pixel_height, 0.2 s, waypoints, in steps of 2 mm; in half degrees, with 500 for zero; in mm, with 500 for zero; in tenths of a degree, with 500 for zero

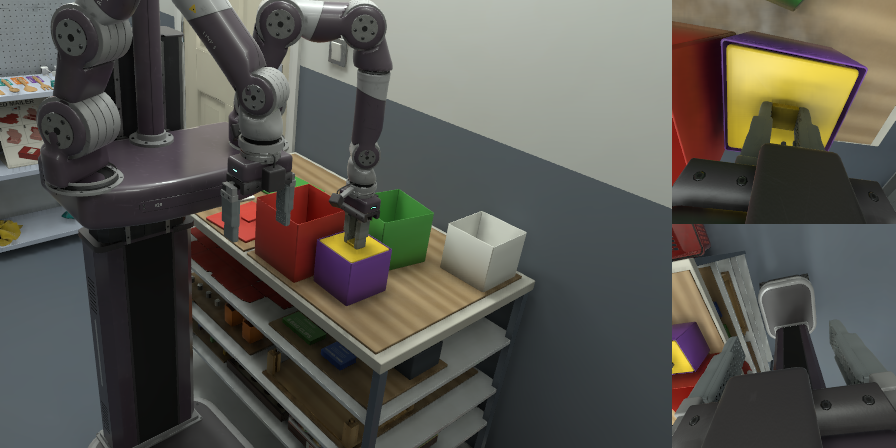R -85 481 899, 0 100 0, -74 0 -67, 94. L 110 702 1273, 1 100 0, 63 0 -78, 27. Base. Camera 1619, 4 46 89, 100 -9 0

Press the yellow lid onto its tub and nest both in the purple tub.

R257223569500500500500 L354241456500500500474 B500500500
